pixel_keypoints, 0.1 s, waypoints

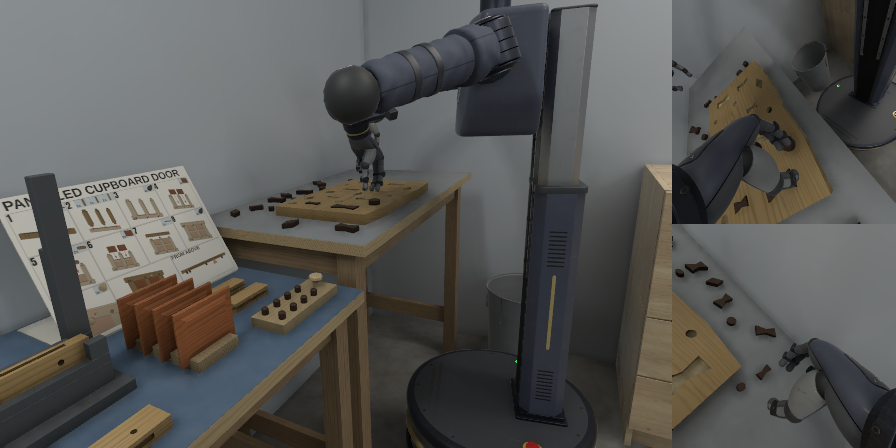R 114 -283 1582, 5 96 27, -95 -3 30, 50, tips 15 14 124, 23 80 125, 6 79 125, -10 40 66, -21 39 60. L 90 -101 1104, -7 99 10, -53 5 -84, 37, tips 15 -20 124, 24 -72 126, 7 -72 125, -10 -40 65, -22 -41 57. Base. Camera 1133, -5 -96 -27

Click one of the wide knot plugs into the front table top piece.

R528337500538386500520386500t500501500i500500500m500500500r500500501l499500499 L537372499528440494536443489t500499500i500500500m500500500r500500501l501502503 B500500500
